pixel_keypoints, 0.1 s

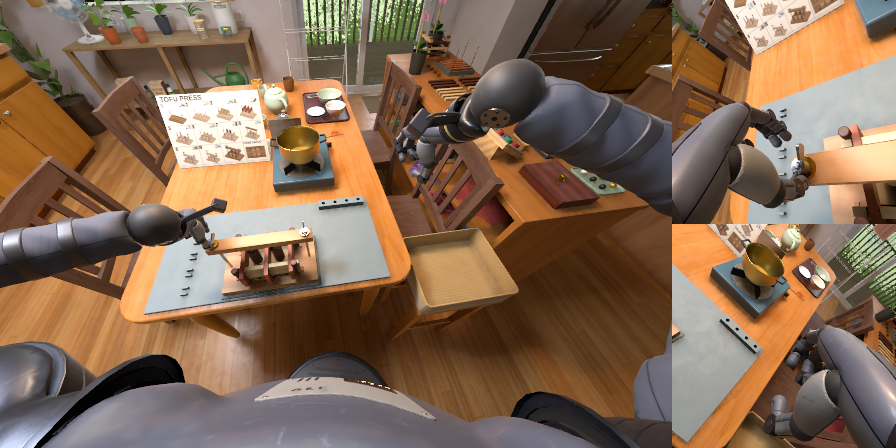R 157 -117 487, 0 59 81, -35 -76 55, 22, tips 17 21 106, 17 73 108, 6 44 74, -10 40 66, -21 39 60. L -348 39 596, 0 59 80, 51 69 -51, 46, tips 20 -18 125, 23 -78 125, 7 -78 125, -10 -40 66, -21 -39 60. Base. Camera 701, 0 -59 -80

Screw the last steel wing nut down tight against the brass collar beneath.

R588338501576428497565409504t500499500i500501500m500500500r500500500l500500499 L345479495373538493367508499t496504500r500501499l500500500 B500500500
